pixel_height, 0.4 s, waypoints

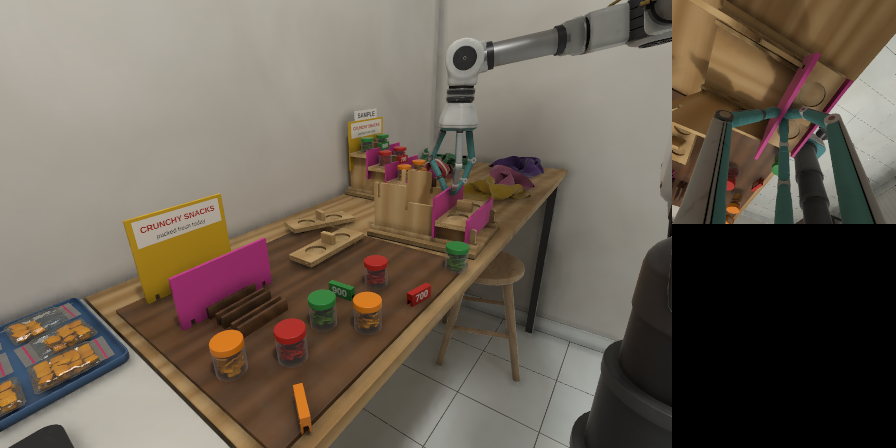R 267 253 831, -3 100 -2, 78 1 -62, 3, tips 0 -12 199, 3 2 199, -6 3 198. Base. Camera 370, -2 36 93, 100 6 0

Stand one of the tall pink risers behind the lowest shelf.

R451190118500500500513t500493500i508504500m494504500
